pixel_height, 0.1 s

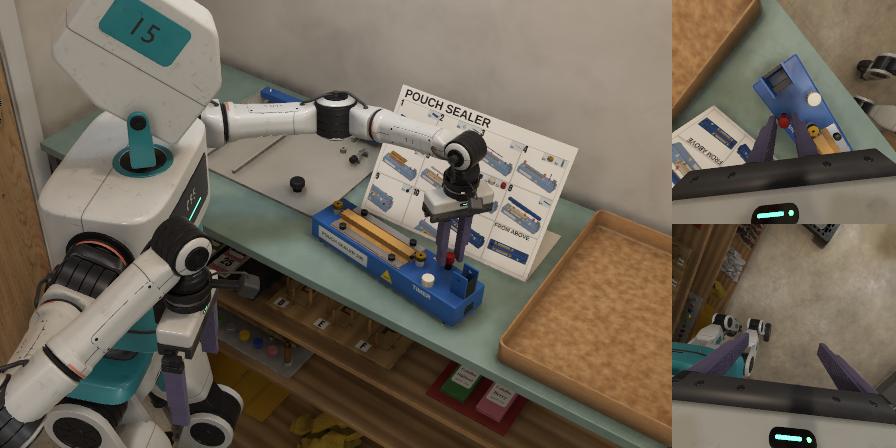R -173 985 839, 0 100 0, -18 0 -98, 128. L 269 1155 1323, 0 100 0, -94 0 -34, 28. Base. Camera 1250, 2 63 77, 100 -3 0

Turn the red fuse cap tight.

L449255094500500500487 B500500500
